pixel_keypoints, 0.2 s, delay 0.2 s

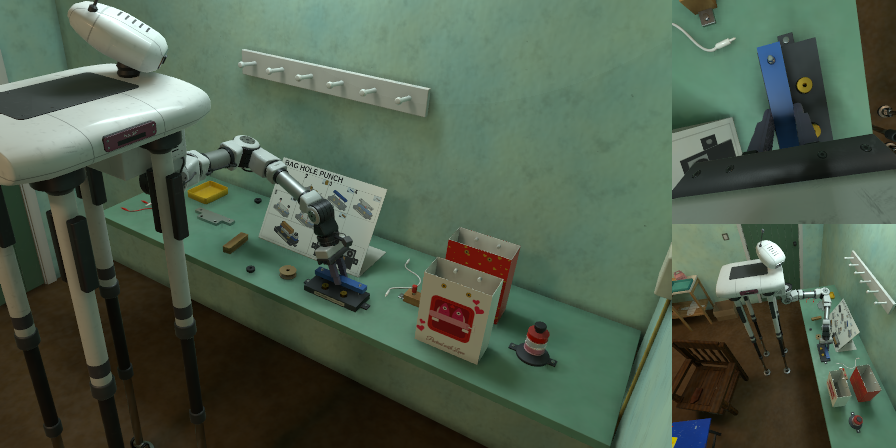R 15 168 1768, 27 92 29, -54 40 -74, 27. Base. Camera 1834, 4 -87 -50

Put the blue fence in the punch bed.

R493532503505581497502585509 B500500500
